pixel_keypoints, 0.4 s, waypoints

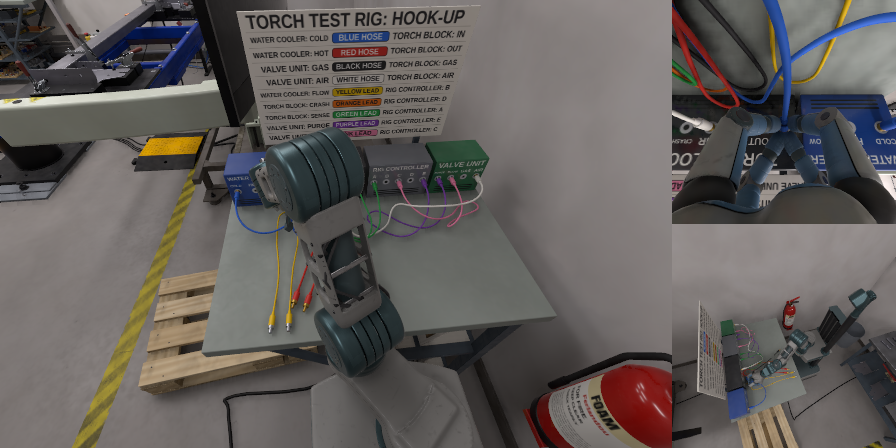R -141 -95 874, -6 -5 100, -75 -65 -8, 8, tips 0 -18 155, 19 0 156, 0 9 151, -8 0 151. Base. Head -6 49. Camera 687, 0 -66 -75

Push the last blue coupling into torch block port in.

R450449511457456509452450510t500517491i469500479m500481487r519500487 B500500500 E500500
